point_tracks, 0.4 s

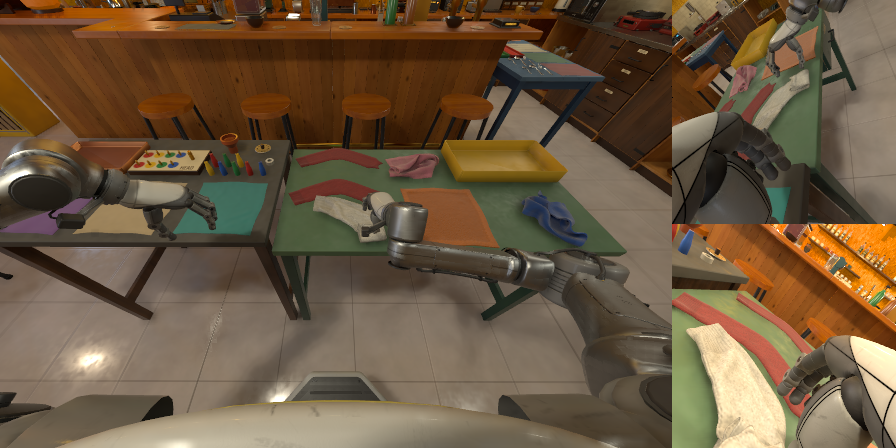R 110 -17 710, -5 42 91, -17 -90 40, 66, tips 12 10 134, 25 92 135, 7 92 135, -11 93 132. L -342 14 529, 0 64 77, -87 38 -32, 69, tips 12 -8 134, 25 -94 135, 7 -93 135, -11 -94 131. Base. Head 0 50. Camera 1415, 0 -64 -77
0: (378.1, 198.0, 0.601)
1: (372.8, 229.9, 0.693)
2: (366.6, 205.8, 0.727)
3: (0.012, 0.010, 0.134)
4: (0.025, 0.092, 0.135)
5: (0.007, 0.092, 0.135)
6: (-0.011, 0.093, 0.132)
10: (159.8, 190.7, 0.437)
11: (169.4, 236.3, 0.515)
12: (210.0, 221.6, 0.544)
13: (0.012, -0.008, 0.134)
14: (0.025, -0.094, 0.135)
15: (0.007, -0.093, 0.135)
16: (-0.011, -0.094, 0.131)
base: (0.000, 0.000, 0.000)
head: (-0.002, 0.871)

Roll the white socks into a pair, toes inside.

0: (379.7, 209.8, 0.591)
1: (373.7, 240.1, 0.686)
2: (367.5, 211.4, 0.719)
3: (0.011, 0.003, 0.134)
4: (0.025, 0.099, 0.135)
5: (0.006, 0.099, 0.135)
6: (-0.011, 0.099, 0.132)
10: (159.8, 190.7, 0.437)
11: (169.3, 236.4, 0.515)
12: (210.0, 221.6, 0.544)
13: (0.011, -0.008, 0.134)
16: (-0.011, -0.095, 0.131)
